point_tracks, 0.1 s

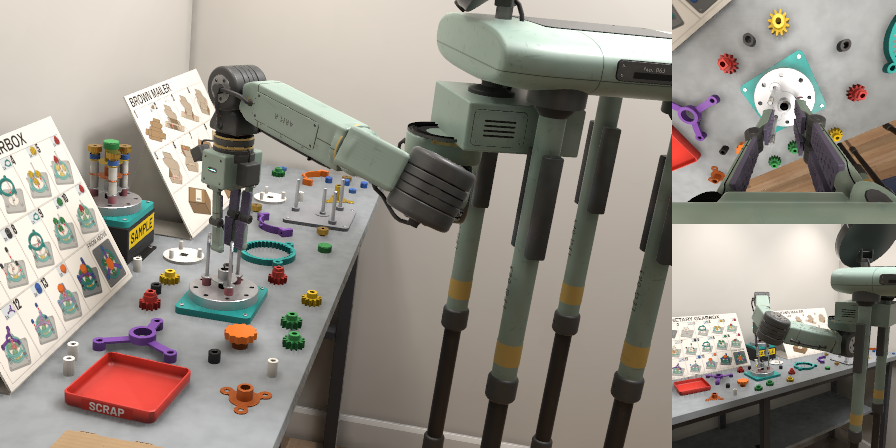R -176 23 1428, -11 95 31, 63 -18 76, 26. Base. Camera 600, 10 -94 -31
0: (230.9, 165.7, 1.391)
1: (215.4, 240.1, 1.410)
2: (235.9, 234.8, 1.445)
base: (0.000, 0.000, 0.000)

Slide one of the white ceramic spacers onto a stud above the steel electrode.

0: (231.9, 136.7, 1.374)
1: (216.5, 212.6, 1.393)
2: (236.4, 207.6, 1.429)
